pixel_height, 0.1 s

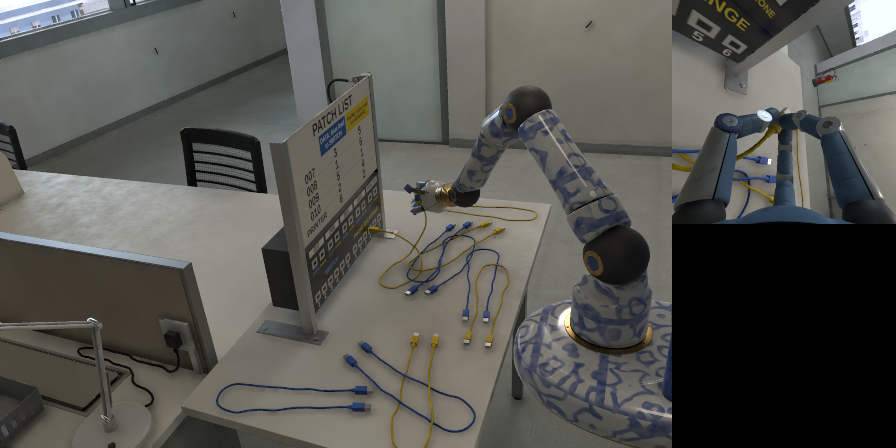R 142 801 1593, -39 43 81, 69 -45 57, 4, tips 0 -14 145, 2 1 140, -12 8 146. Base. Camera 938, -6 47 88, 99 12 0

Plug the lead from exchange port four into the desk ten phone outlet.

R415197161498470498502t499521487i492496495m522476478 B500500500
